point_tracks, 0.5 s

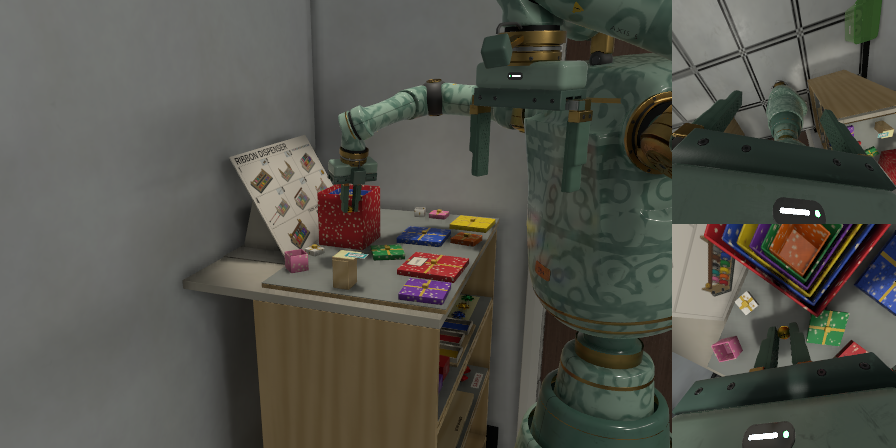R 34 -44 1455, -6 89 46, 93 -12 34, 17. L 211 -58 664, 2 96 27, -60 -21 77, 110. Base. Camera 502, -3 -96 -28
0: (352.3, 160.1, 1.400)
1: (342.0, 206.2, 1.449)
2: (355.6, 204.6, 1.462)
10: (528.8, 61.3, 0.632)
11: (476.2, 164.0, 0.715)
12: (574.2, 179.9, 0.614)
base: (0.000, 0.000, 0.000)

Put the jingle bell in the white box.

0: (363.0, 138.0, 1.431)
1: (356.3, 183.4, 1.485)
2: (363.8, 182.8, 1.490)
